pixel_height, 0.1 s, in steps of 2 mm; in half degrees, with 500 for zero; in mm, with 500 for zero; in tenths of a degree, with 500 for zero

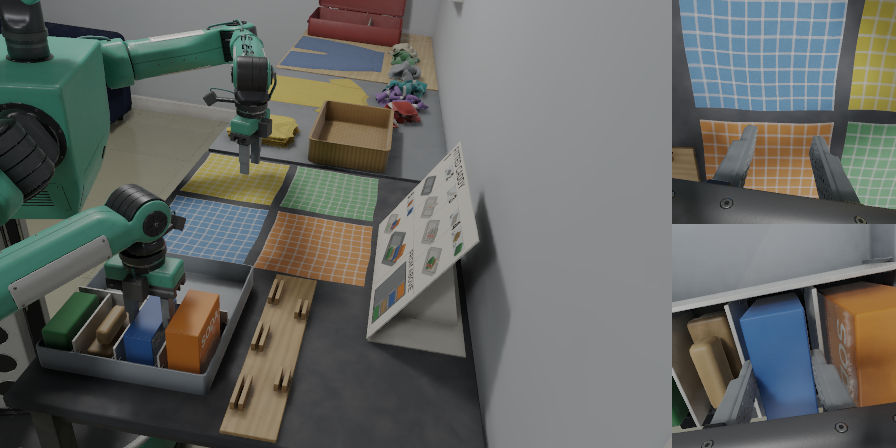R -244 635 652, 1 100 -1, 99 -1 -13, 47. L -141 547 1089, 0 100 1, 28 0 96, 49. Base. Camera 1523, 6 53 84, 99 -11 0

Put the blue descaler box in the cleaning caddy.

R150318444500500500515 L249162488 B500500500
